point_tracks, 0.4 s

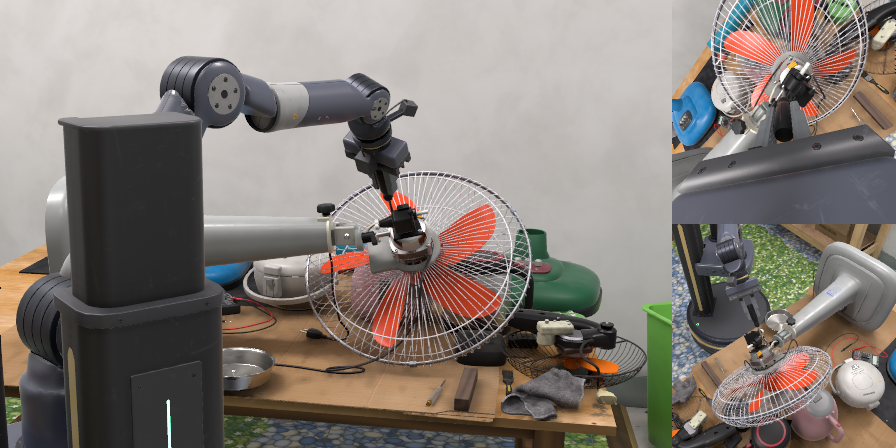R 90 -73 1766, 20 60 77, 81 35 -48, 21. Camera 683, 1 -98 -22
0: (373.2, 139.6, 1.674)
1: (374.9, 179.7, 1.776)
2: (393.1, 186.9, 1.757)

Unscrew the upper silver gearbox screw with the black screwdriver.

0: (373.6, 145.5, 1.683)
1: (379.0, 187.3, 1.780)
2: (388.1, 190.9, 1.771)
